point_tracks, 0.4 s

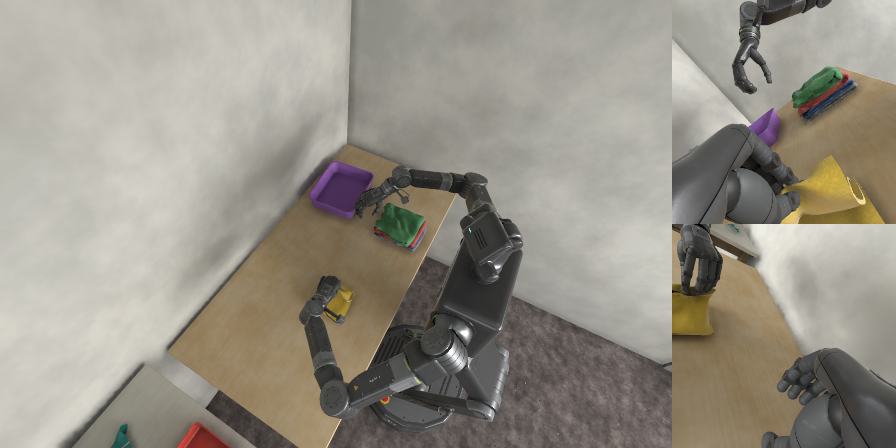R 135 -42 1498, -16 63 76, -95 11 -29, 45, tips 15 17 124, 21 76 125, 4 76 125, -13 77 122, -27 79 109. L 6 256 1404, 20 19 96, -37 92 -10, 0, tips 15 -33 124, 22 -48 125, 2 -48 126, -12 -47 121, -28 -49 109. Base. Camera 1383, 0 -60 -80
0: (373.2, 193.9, 1.407)
1: (373.3, 212.5, 1.507)
2: (359.4, 214.1, 1.488)
3: (0.015, 0.017, 0.124)
4: (0.021, 0.076, 0.125)
5: (0.004, 0.076, 0.125)
6: (-0.013, 0.077, 0.122)
7: (-0.027, 0.079, 0.109)
10: (330.0, 286.1, 1.289)
11: (335.5, 288.9, 1.403)
12: (337.4, 284.2, 1.405)
13: (0.015, -0.033, 0.124)
14: (0.022, -0.048, 0.125)
15: (0.002, -0.048, 0.126)
16: (-0.012, -0.047, 0.121)
17: (-0.028, -0.049, 0.109)
base: (0.000, 0.000, 0.000)

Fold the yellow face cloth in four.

0: (373.3, 193.9, 1.407)
1: (373.3, 212.5, 1.507)
2: (359.4, 214.1, 1.488)
3: (0.015, 0.016, 0.124)
5: (0.004, 0.077, 0.125)
10: (325.9, 296.9, 1.290)
11: (332.3, 297.2, 1.405)
12: (334.1, 292.5, 1.406)
13: (0.019, -0.065, 0.110)
14: (0.018, -0.030, 0.116)
15: (0.005, -0.038, 0.120)
